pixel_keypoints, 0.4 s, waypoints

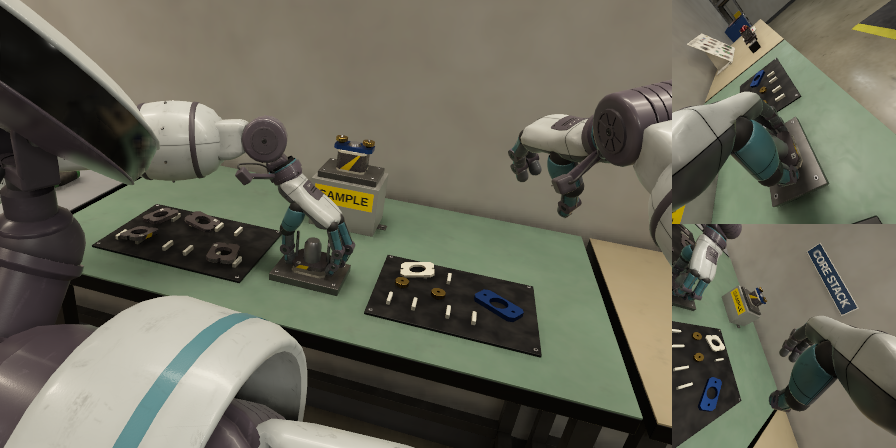R 327 -57 796, 25 55 80, -38 -70 61, 68, tips 21 14 153, 34 102 155, 9 102 155. L -48 71 1007, -11 88 47, -96 -21 18, 63, tips 22 -15 153, 30 -99 154, 6 -99 154. Base. Camera 1412, 9 -89 -44

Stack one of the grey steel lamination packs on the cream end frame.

R715364500727474498690416501t500500500i500500500m500500500 L480473501458548500492560502t499500500i500501500m500501500 B500500500
